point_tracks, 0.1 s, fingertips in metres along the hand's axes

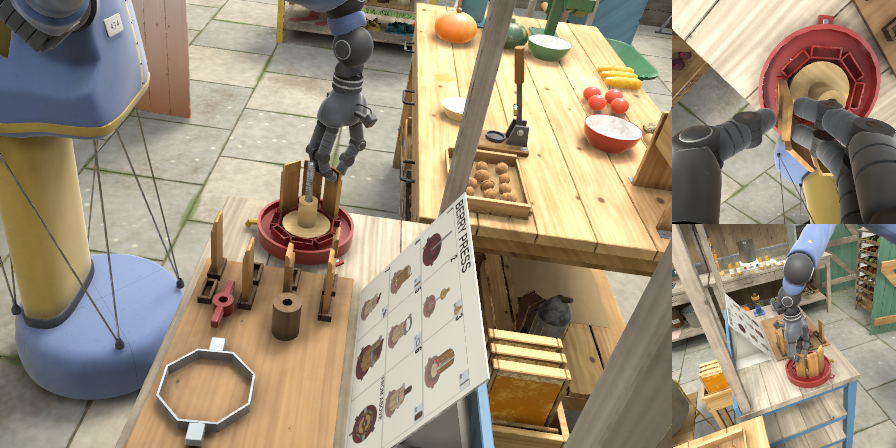R -2 -119 1335, -13 83 55, -76 27 -59, 15, tips 0 -20 177, 15 18 178, -15 18 178. Base. Camera 1689, 10 -81 -58
0: (341.7, 115.0, 1.269)
1: (340.2, 165.2, 1.345)
2: (327.5, 168.8, 1.325)
3 thumb: (0.000, -0.020, 0.177)
4 index: (0.015, 0.018, 0.178)
5 middle: (-0.015, 0.018, 0.178)
base: (0.000, 0.000, 0.000)

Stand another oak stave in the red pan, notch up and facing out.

0: (342.7, 107.7, 1.259)
1: (342.0, 158.5, 1.336)
2: (327.5, 162.5, 1.313)
3 thumb: (0.000, -0.022, 0.177)
4 index: (0.015, 0.019, 0.178)
5 middle: (-0.015, 0.020, 0.178)
